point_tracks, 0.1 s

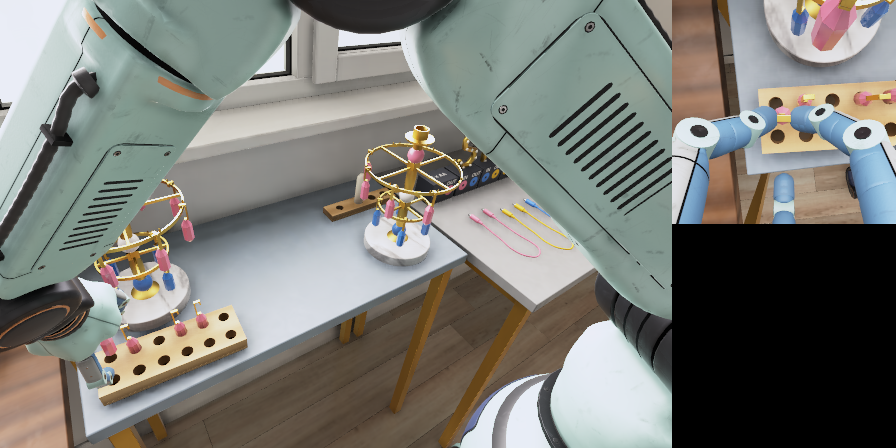R -320 141 511, -28 37 88, 95 25 20, 42, tips 0 -14 147, 11 7 147, -51 30 147. Base. Camera 574, 7 -78 -62
0: (66.2, 313.8, 0.405)
1: (71.9, 323.3, 0.505)
2: (121.0, 332.5, 0.517)
3: (0.000, -0.014, 0.147)
4: (0.011, 0.007, 0.147)
5: (-0.051, 0.030, 0.147)
base: (0.000, 0.000, 0.000)

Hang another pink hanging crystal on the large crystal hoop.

0: (69.5, 302.4, 0.373)
1: (94.6, 313.4, 0.482)
2: (138.4, 328.7, 0.482)
3: (0.000, -0.012, 0.146)
4: (0.010, 0.004, 0.146)
